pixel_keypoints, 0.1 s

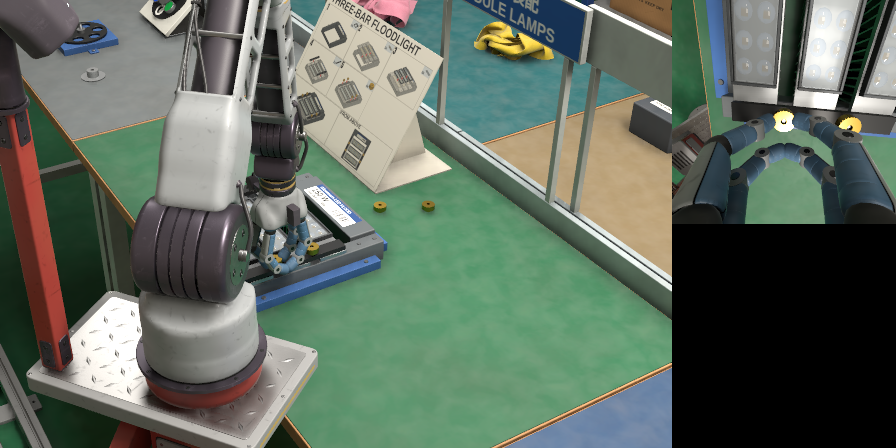R -95 66 1781, 0 83 55, 79 -34 51, 16, tips 18 -16 146, 18 17 146, -18 5 142, -18 -5 142. Base. Camera 1128, 0 -83 -56

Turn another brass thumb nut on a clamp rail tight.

R440468499436558502447554496t500532481i500456472m500470480r500530479 B500500500
